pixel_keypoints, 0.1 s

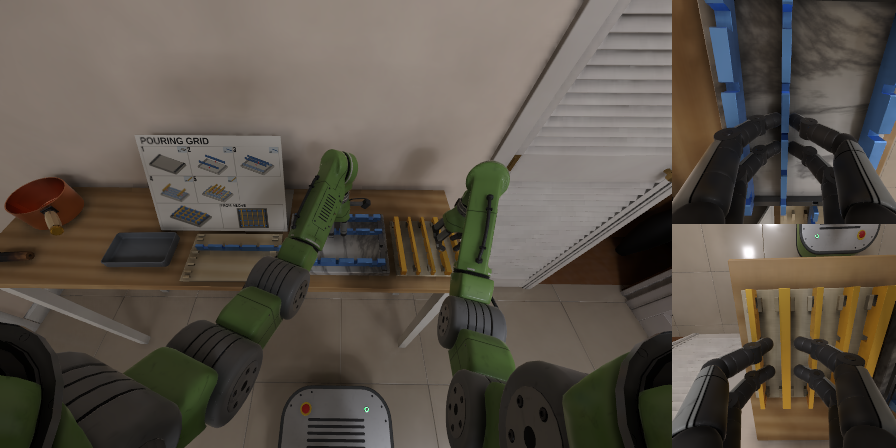R 329 54 772, 1 59 81, -100 -1 1, 22, tips 18 -19 146, 18 19 146, -18 19 146, -18 -19 147. L 4 17 831, -1 60 80, -2 80 -60, 5, tips 19 11 146, 18 -10 146, -18 -9 147, -18 11 146. Base. Camera 720, 0 -60 -80

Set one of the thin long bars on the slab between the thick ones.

R626489500620526500602526500t500499500i500500500m500500500r500500500 L501468496500512493500500500t500501499i500499499m500499499r500501499 B500500500
